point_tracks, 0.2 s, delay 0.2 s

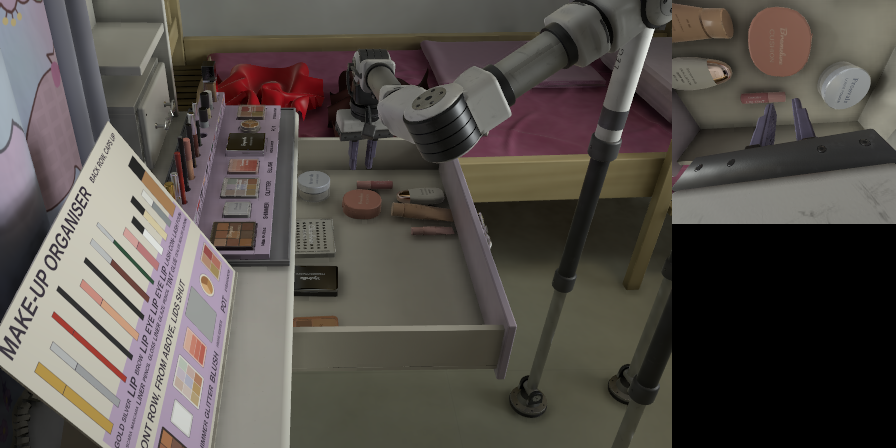R 52 -130 1437, -7 75 66, -97 10 -22, 23. Base. Camera 804, 2 -81 -58
0: (365.4, 112.6, 1.359)
1: (369.7, 160.6, 1.442)
2: (349.8, 162.3, 1.433)
base: (0.000, 0.000, 0.000)

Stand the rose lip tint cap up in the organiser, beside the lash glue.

0: (354.1, 119.3, 1.355)
1: (370.7, 164.3, 1.437)
2: (352.1, 160.0, 1.453)
